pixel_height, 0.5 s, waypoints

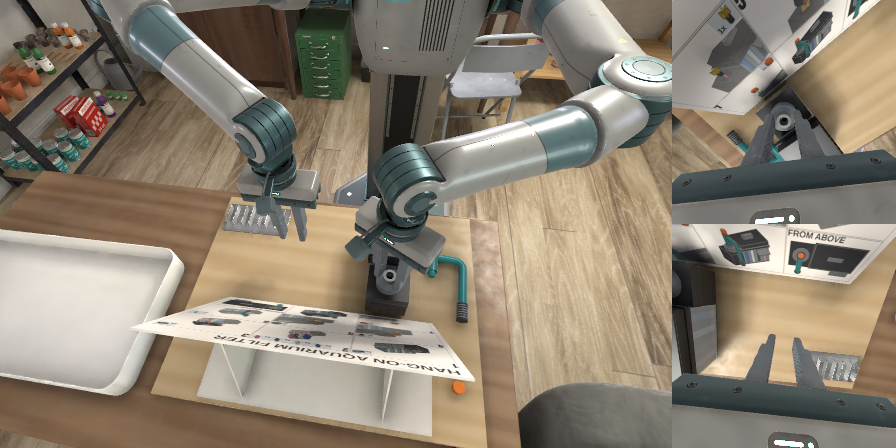R -115 578 379, 0 100 0, -98 0 18, 30. L 71 577 278, 0 100 -1, -77 0 64, 32. Base. Camera 696, -4 82 57, 100 5 0

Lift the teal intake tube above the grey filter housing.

R292231118500499500500 L418264158500489501506 B500500500
